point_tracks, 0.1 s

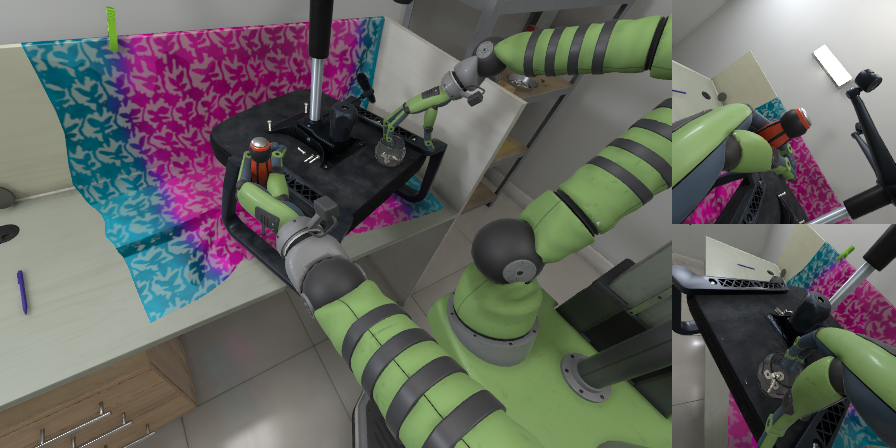R 198 -208 822, -8 65 76, -99 -16 4, 92, tips 15 -12 143, 23 94 144, 6 95 144. L -90 -114 510, 7 -76 65, 99 12 3, 0, tips 16 -41 147, 23 -50 142, 6 -43 143. Camera 785, 11 -64 -76
0: (424.1, 99.6, 0.731)
1: (432.2, 146.4, 0.820)
2: (389.5, 139.9, 0.825)
3: (0.015, -0.012, 0.143)
4: (0.023, 0.094, 0.144)
5: (0.006, 0.095, 0.144)
10: (262.9, 206.1, 0.431)
11: (285.4, 153.4, 0.510)
12: (273.0, 151.8, 0.509)
13: (0.016, -0.041, 0.147)
14: (0.023, -0.050, 0.142)
15: (0.006, -0.043, 0.143)

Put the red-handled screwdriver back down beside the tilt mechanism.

0: (428.0, 88.3, 0.711)
1: (435.9, 137.6, 0.799)
2: (392.0, 130.9, 0.804)
3: (0.016, -0.012, 0.143)
13: (0.013, -0.068, 0.139)
14: (0.021, -0.041, 0.139)
15: (0.005, -0.034, 0.137)
